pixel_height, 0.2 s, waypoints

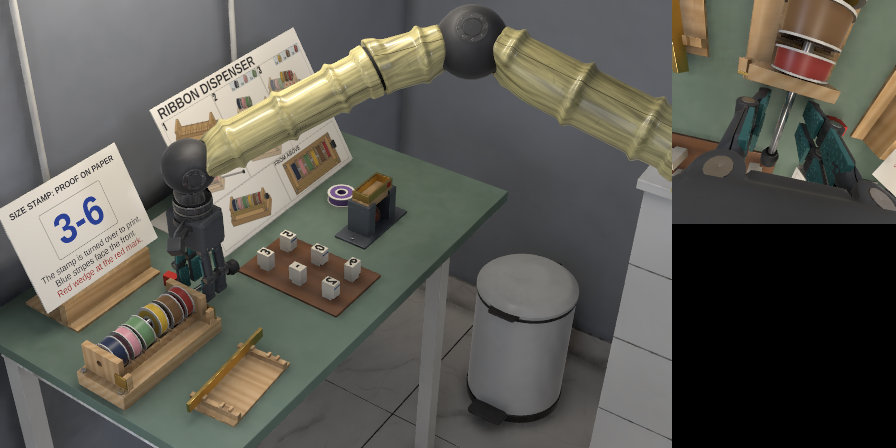R -223 1087 1359, 1 100 2, -81 0 58, 42. Camera 1153, 0 58 81, 100 0 0

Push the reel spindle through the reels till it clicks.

R213271065499500500500
